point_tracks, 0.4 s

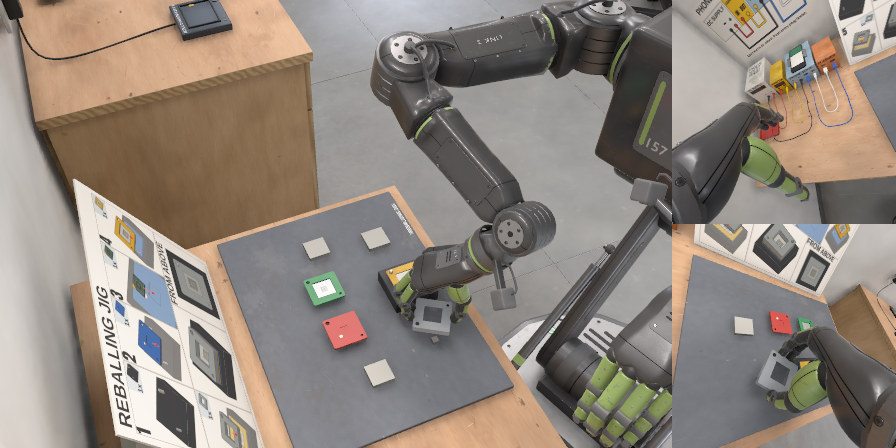R 148 136 1075, 3 68 74, -98 -12 16, 52, tips 15 14 125, 24 80 125, 7 80 125, -10 41 56, -22 42 51. L 302 170 745, 3 67 74, 78 -48 40, 96, tips 15 12 123, 21 -106 124, 4 -106 125, -13 -107 122, -28 -104 102. Camera 960, -3 -67 -74
0: (437.8, 262.0, 0.987)
1: (455.4, 315.3, 1.069)
2: (408.5, 308.6, 1.081)
3: (0.015, 0.014, 0.125)
4: (0.024, 0.080, 0.125)
5: (0.007, 0.080, 0.125)
6: (-0.010, 0.041, 0.056)
7: (-0.022, 0.042, 0.051)
10: (655.7, 319.4, 0.656)
11: (653.6, 353.6, 0.768)
12: (586.0, 416.5, 0.721)
13: (0.015, 0.012, 0.123)
14: (0.021, -0.106, 0.124)
15: (0.004, -0.106, 0.125)
16: (-0.013, -0.107, 0.122)
17: (-0.028, -0.104, 0.102)

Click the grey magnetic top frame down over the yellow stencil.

0: (427.4, 236.5, 1.004)
1: (437.3, 296.5, 1.080)
2: (406.9, 278.6, 1.105)
3: (0.016, 0.025, 0.123)
4: (0.024, 0.074, 0.125)
5: (0.007, 0.075, 0.124)
6: (-0.010, 0.043, 0.056)
7: (-0.021, 0.041, 0.052)
10: (655.4, 319.0, 0.656)
11: (653.4, 353.4, 0.768)
12: (585.8, 416.2, 0.721)
